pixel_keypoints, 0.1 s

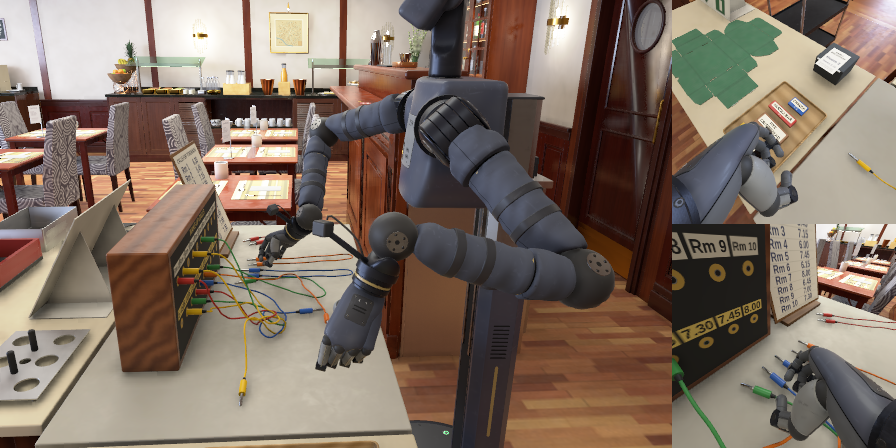R -219 121 1498, -46 89 4, -42 -25 87, 11, tips 17 29 107, 18 66 108, 6 43 74, -10 40 66, -21 39 60. L -15 204 818, -27 63 73, 31 -66 68, 11, tips 18 -29 107, 18 -66 107, 6 -43 74, -10 -41 66, -21 -39 60. Camera 635, 1 -95 -31

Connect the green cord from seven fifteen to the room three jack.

R443514498425570497422563502t500500499i500500500m500500500r500500500l500500500 L512630500494671502487699498t500500500i500501500m500500500r500500500l500500500
